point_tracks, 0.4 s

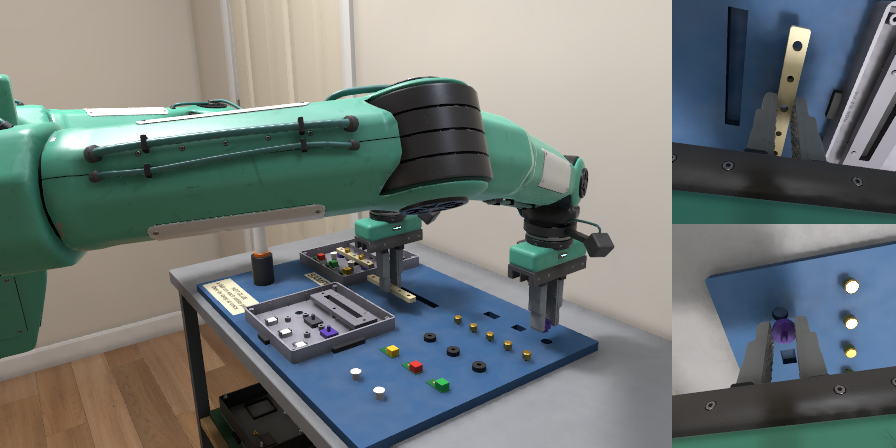R 307 140 834, 6 96 29, -86 19 -48, 20. L 96 103 995, 6 96 29, -86 20 -48, 13. Base. Camera 438, -5 -96 -28
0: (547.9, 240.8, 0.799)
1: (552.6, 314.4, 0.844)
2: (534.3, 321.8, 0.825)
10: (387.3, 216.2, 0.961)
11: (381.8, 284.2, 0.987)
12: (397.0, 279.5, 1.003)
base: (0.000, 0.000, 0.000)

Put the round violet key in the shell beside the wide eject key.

0: (491.8, 221.3, 0.819)
1: (494.8, 296.1, 0.858)
2: (485.1, 299.5, 0.848)
10: (361.4, 196.8, 1.021)
11: (359.8, 260.6, 1.051)
12: (368.7, 258.2, 1.060)
